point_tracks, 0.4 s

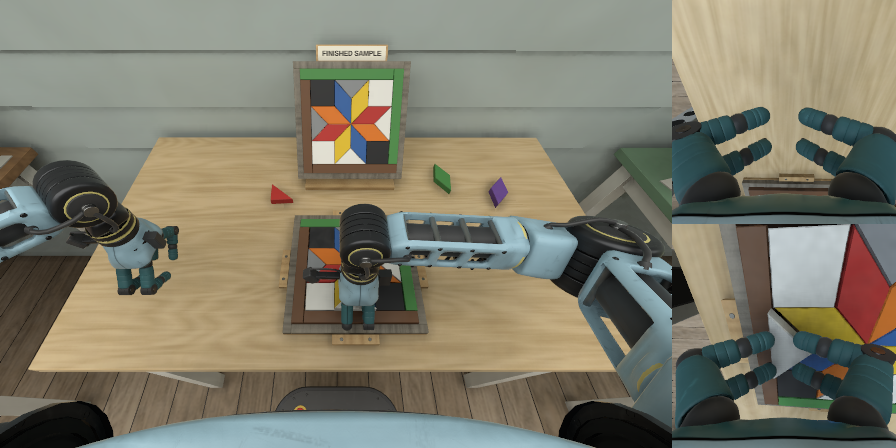R 37 156 545, 0 63 78, 0 -78 63, 15, tips 19 -16 109, 19 16 109, -19 16 108, -19 -15 109. L -331 88 536, 0 57 82, -2 -82 57, 24, tips 19 20 109, 19 -20 109, -19 -20 109, -19 20 109. Base. Head 0 55. Camera 567, 0 -57 -82
0: (358.1, 272.6, 0.452)
1: (354.5, 311.5, 0.534)
2: (353.8, 294.3, 0.556)
3: (0.019, -0.016, 0.109)
4: (0.019, 0.016, 0.109)
5: (-0.019, 0.016, 0.108)
6: (-0.019, -0.015, 0.109)
10: (124.6, 235.3, 0.438)
11: (167.0, 258.6, 0.549)
12: (159.2, 279.4, 0.524)
13: (0.019, 0.020, 0.109)
14: (0.019, -0.020, 0.109)
15: (-0.019, -0.020, 0.109)
16: (-0.019, 0.020, 0.109)
base: (0.000, 0.000, 0.000)
head: (0.000, 0.960)

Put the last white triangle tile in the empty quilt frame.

0: (357.9, 275.0, 0.460)
1: (354.1, 309.6, 0.546)
2: (353.7, 299.6, 0.559)
3: (0.019, -0.012, 0.106)
4: (0.019, 0.008, 0.103)
5: (-0.019, 0.008, 0.103)
6: (-0.019, -0.009, 0.105)
10: (124.7, 235.3, 0.438)
11: (166.9, 258.6, 0.549)
12: (159.2, 279.4, 0.524)
